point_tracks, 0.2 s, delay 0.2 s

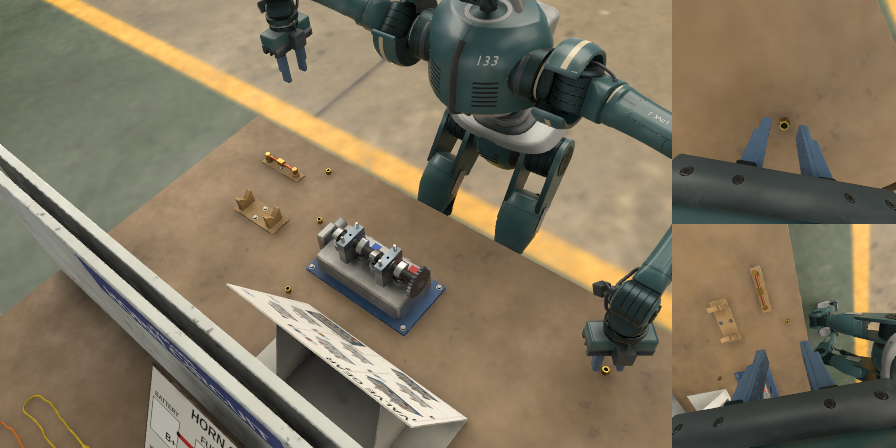R -95 -353 1405, 14 64 76, 66 -63 41, 40. L 511 263 1146, 12 64 75, 99 -4 -13, 32. Base. Camera 1141, -14 -64 -76
0: (283.2, 23.9, 1.314)
1: (284.6, 76.9, 1.393)
2: (302.7, 63.2, 1.417)
10: (621.5, 330.2, 1.056)
11: (621.4, 362.8, 1.143)
12: (592.3, 362.9, 1.150)
base: (0.000, 0.000, 0.000)

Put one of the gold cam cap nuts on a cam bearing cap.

10: (620.1, 335.9, 1.068)
11: (620.3, 369.0, 1.154)
12: (591.0, 366.2, 1.164)
